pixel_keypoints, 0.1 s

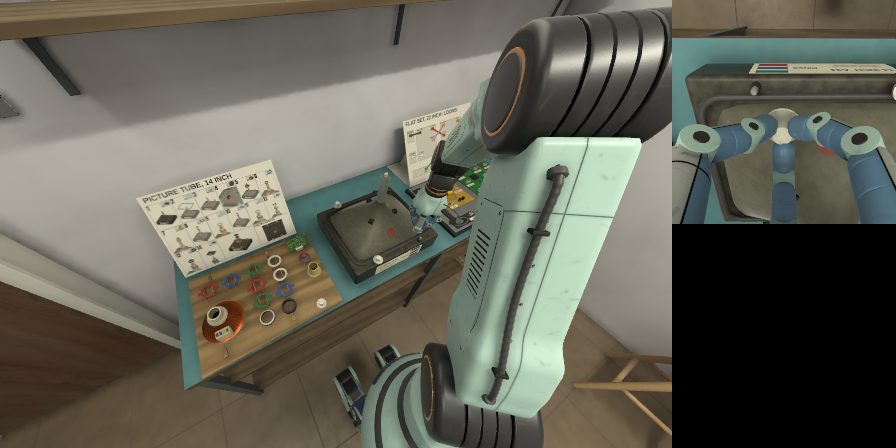R 268 6 721, -1 64 77, -100 -3 1, 11, tips 0 -14 146, 11 6 146, -12 6 146. Base. Camera 739, 0 -63 -77

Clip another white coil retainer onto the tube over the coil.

R601460523591499520585499520t500509496i491494495m509495495 B500500500
